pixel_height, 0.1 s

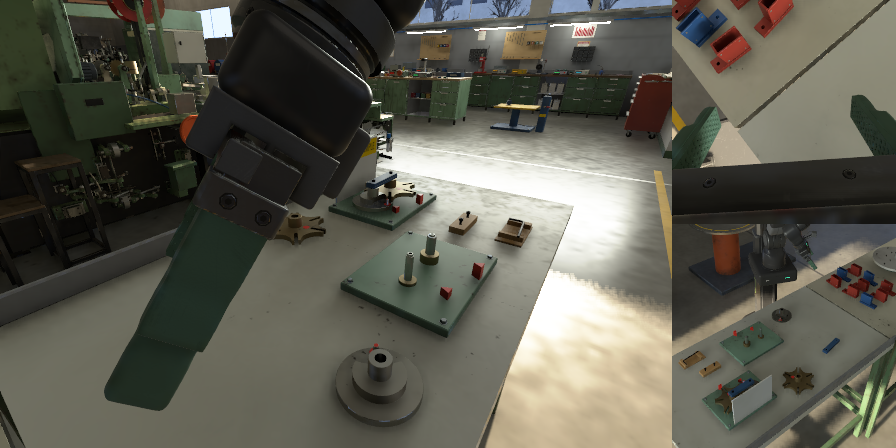R -81 102 142, -52 82 -25, -28 12 95, 110. Base. Camera 376, 0 43 90, 100 1 0

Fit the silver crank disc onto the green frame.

R175285273 B533448500
